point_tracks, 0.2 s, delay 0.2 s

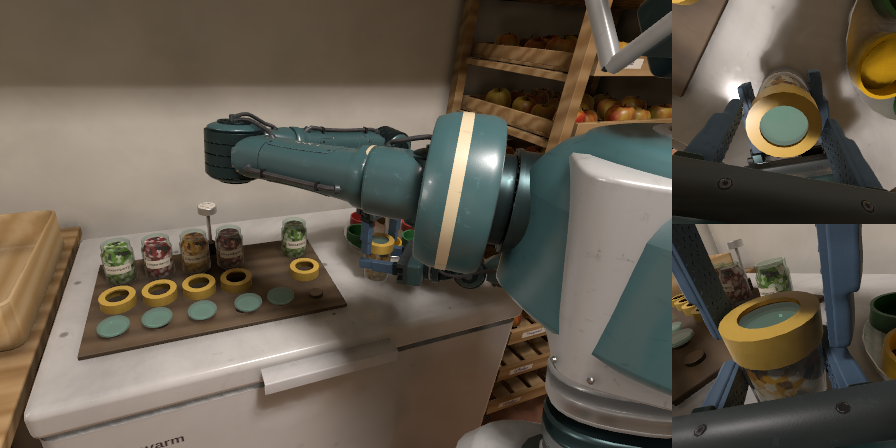R 74 68 885, -92 -12 37, 38 -40 83, 57. L 93 37 861, -4 89 46, 73 -28 62, 73. Base. Camera 506, 5 -89 -45
0: (424.5, 262.8, 0.841)
1: (363.3, 263.1, 0.853)
2: (374.4, 246.4, 0.917)
10: (384.4, 187.8, 0.806)
11: (393.1, 233.9, 0.889)
12: (363.7, 247.7, 0.832)
base: (0.000, 0.000, 0.000)

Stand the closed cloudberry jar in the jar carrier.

0: (424.5, 262.8, 0.840)
1: (364.1, 261.8, 0.856)
2: (373.7, 247.3, 0.912)
10: (384.5, 187.9, 0.806)
11: (389.7, 235.6, 0.882)
12: (367.7, 245.9, 0.839)
